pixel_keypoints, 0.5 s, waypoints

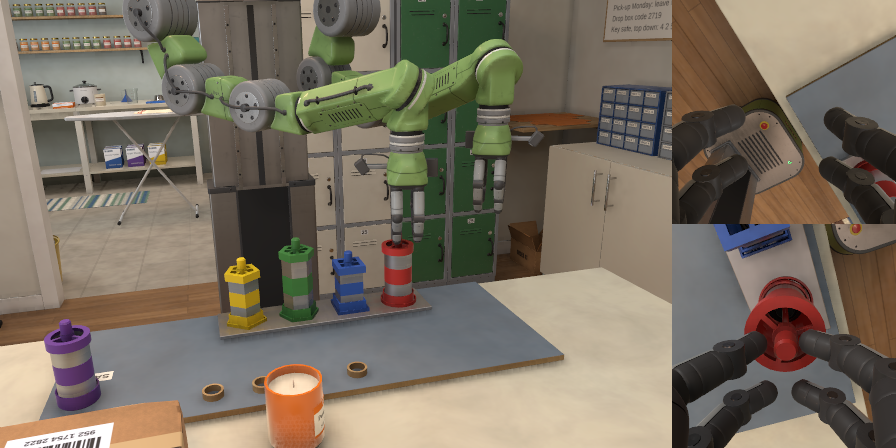R 127 16 1021, 3 95 30, 6 -30 95, 19, tips 18 -18 146, 18 18 147, -18 12 146, -18 -13 146. L 297 -45 1104, 3 95 30, -31 29 -90, 49, tips 19 32 147, 18 -33 147, -18 -32 147, -18 33 147. Base. Camera 1335, -3 -95 -30

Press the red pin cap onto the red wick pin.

R569399495570503492568493498t500500500i500500500m500506501r500495500 L654372500650472498652457502t500500500i500500500m500500500r500500500 B500500500
